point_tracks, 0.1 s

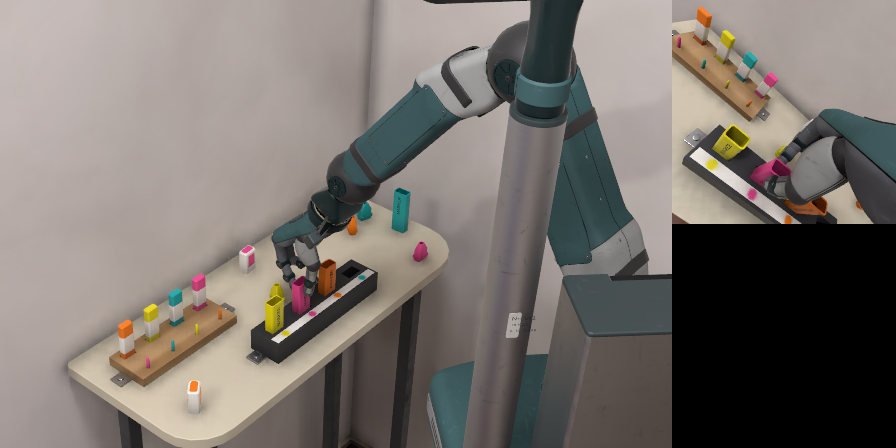R -54 92 1653, 8 87 48, -75 -27 61, 6, tips 16 31 125, 16 60 126, 6 44 68. Base. Camera 1083, 3 -83 -56
0: (291.9, 214.1, 1.595)
1: (305.6, 285.6, 1.645)
2: (293.3, 280.6, 1.660)
3: (0.016, 0.031, 0.125)
4: (0.016, 0.060, 0.126)
5: (0.006, 0.044, 0.068)
base: (0.000, 0.000, 0.000)

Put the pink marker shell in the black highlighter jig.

0: (291.8, 215.4, 1.596)
1: (304.6, 286.4, 1.647)
2: (294.0, 282.0, 1.661)
3: (0.016, 0.033, 0.124)
4: (0.016, 0.058, 0.125)
5: (0.006, 0.044, 0.069)
